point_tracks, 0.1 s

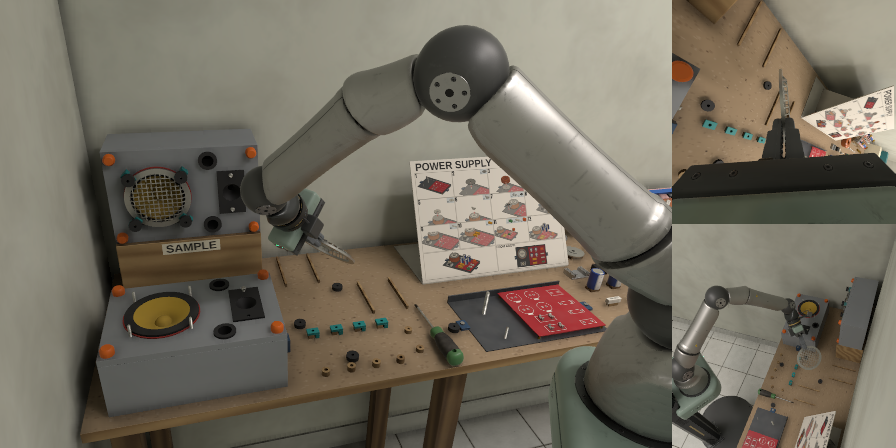R -39 28 977, 32 36 87, 45 -87 20, 3. Base. Camera 670, 4 -89 -45
0: (290.5, 214.3, 0.872)
1: (312.2, 242.7, 0.975)
2: (317.6, 232.3, 0.979)
base: (0.000, 0.000, 0.000)

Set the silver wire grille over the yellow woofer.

0: (275.5, 214.7, 0.831)
1: (293.6, 241.2, 0.939)
2: (297.8, 231.4, 0.944)
